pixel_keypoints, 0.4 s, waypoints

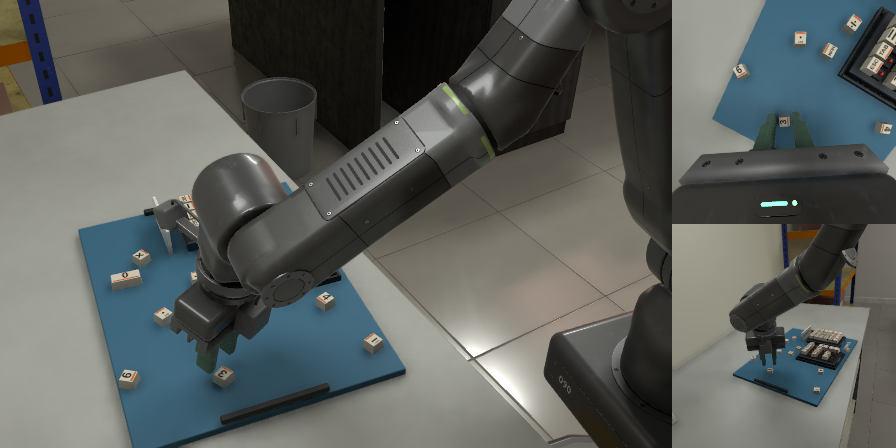R -129 137 870, -21 68 70, 55 -51 66, 23. Base. Camera 685, -1 -80 -60

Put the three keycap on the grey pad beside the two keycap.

R396605514370725513395689513
